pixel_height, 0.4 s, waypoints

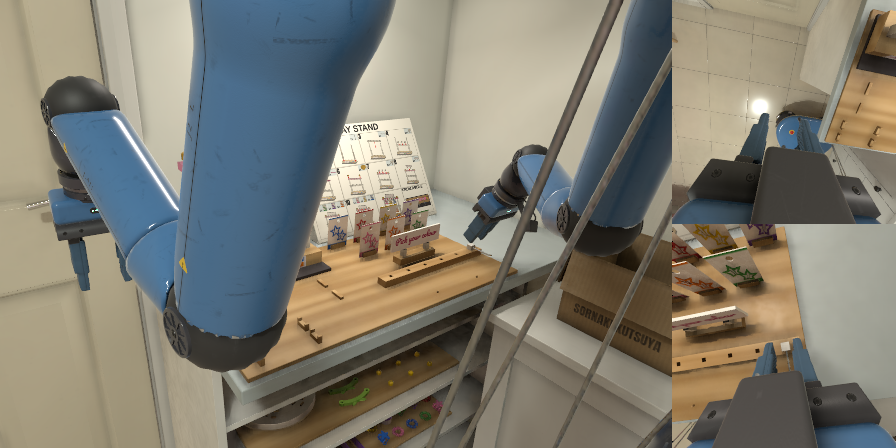R 335 415 990, -28 87 41, 82 0 57, 26. L -308 304 558, -8 99 8, 82 2 57, 42. Base. Camera 483, 1 37 93, 100 -2 0

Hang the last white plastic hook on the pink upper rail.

R472239051500500499500 L104273179 B500500500
